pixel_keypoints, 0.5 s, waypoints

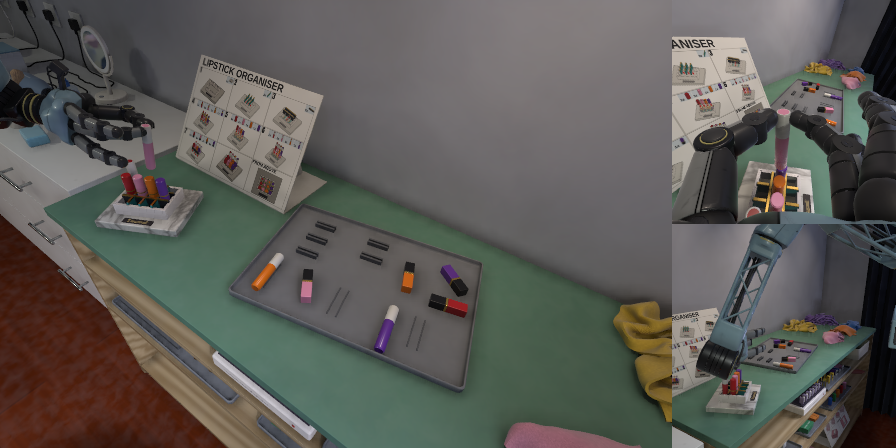R -411 -201 743, 98 17 10, -2 59 -80, 12, tips 0 -19 175, 30 95 176, 0 16 178, -30 95 176. Camera 581, 8 -76 -65

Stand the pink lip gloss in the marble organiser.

R227337531286342511282347526t500511496i500500500m500483492r500500500
